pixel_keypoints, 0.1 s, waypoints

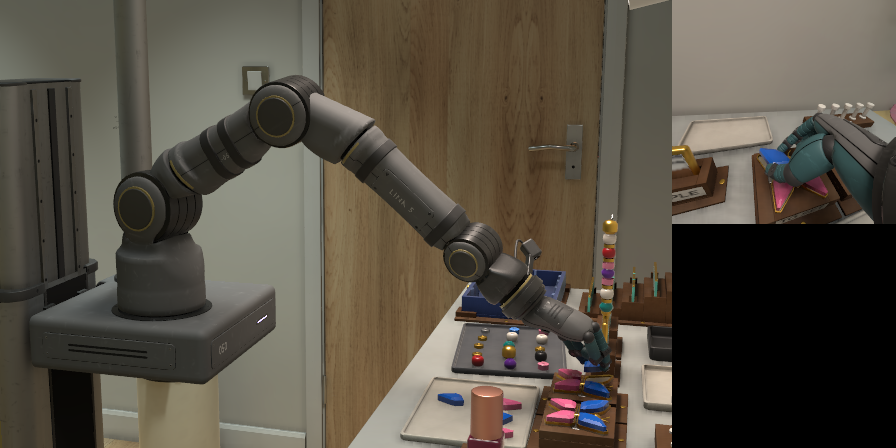R 340 181 1264, 48 73 48, 58 14 -80, 11, tips 13 23 105, 12 55 106, 5 37 55. Base. Camera 466, 0 -98 -18

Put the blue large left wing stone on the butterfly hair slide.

R722610501749701497761707504t500505499i501494499m500500501 B500500500
